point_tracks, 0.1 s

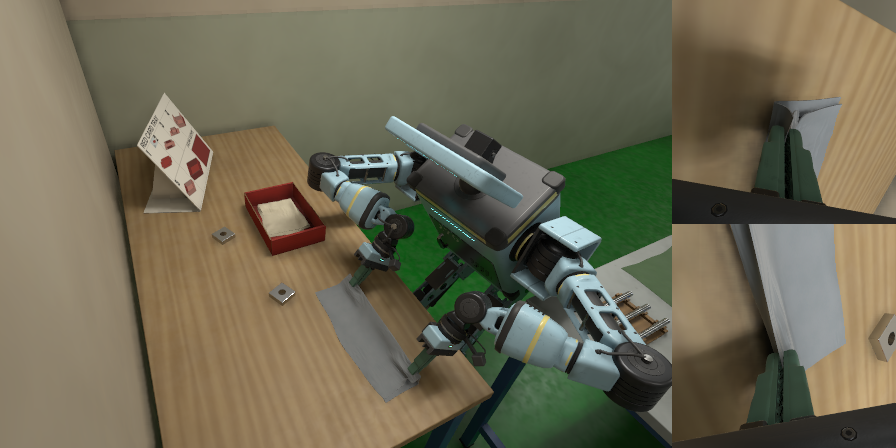R 56 169 1155, -57 77 28, -68 -26 -68, 2. L 189 346 952, -57 77 29, -68 -26 -68, 3. Base. Camera 1688, 6 -77 -63
0: (379.1, 250.0, 1.122)
1: (356.7, 281.8, 1.163)
2: (351.7, 280.6, 1.148)
10: (446.8, 333.0, 0.918)
11: (411.4, 367.6, 0.944)
12: (416.6, 367.7, 0.960)
base: (0.000, 0.000, 0.000)

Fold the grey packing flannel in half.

0: (382.1, 251.3, 1.131)
1: (358.6, 282.6, 1.169)
2: (353.8, 281.2, 1.154)
10: (449.7, 333.8, 0.928)
11: (413.5, 367.8, 0.950)
12: (418.4, 368.2, 0.966)
